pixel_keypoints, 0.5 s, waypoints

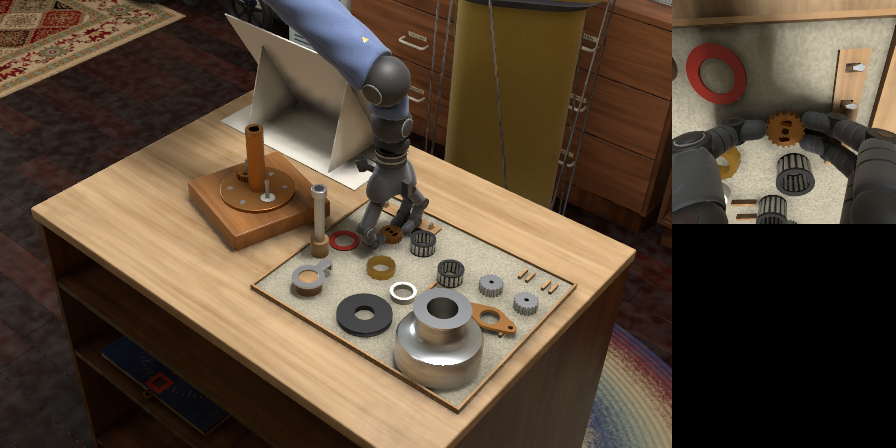R 110 25 1845, 3 80 60, 72 -43 55, 39, tips 0 -32 159, 15 30 160, -15 30 160. Base. Camera 1175, 0 -78 -62

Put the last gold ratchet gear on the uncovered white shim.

R554443500546524502560510497t500508497i500497498m500495498 B500500500
